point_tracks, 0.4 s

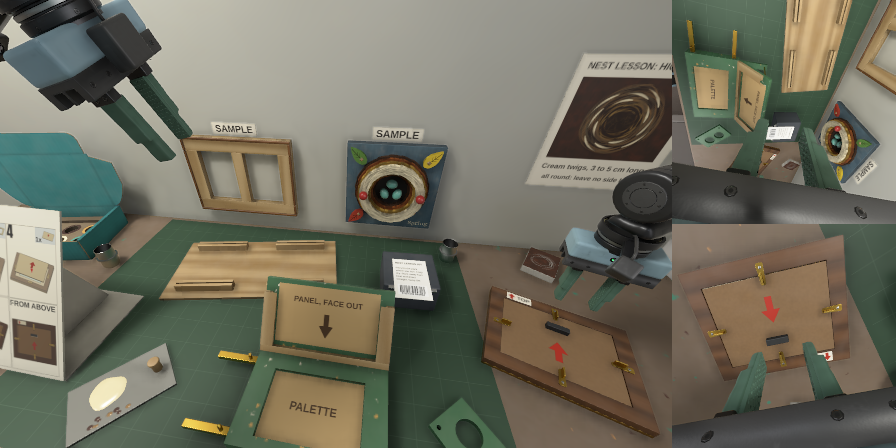R 425 128 482, 0 81 59, -88 -28 38, 40. L -197 -101 327, 29 61 74, 13 -79 60, 34. Base. Camera 523, 0 -81 -59
0: (618.6, 243.9, 0.411)
1: (598.2, 302.7, 0.470)
2: (556.6, 289.8, 0.493)
10: (68.6, 22.0, 0.239)
11: (180.2, 125.0, 0.343)
12: (157.6, 152.2, 0.311)
base: (0.000, 0.000, 0.000)

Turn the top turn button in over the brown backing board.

done
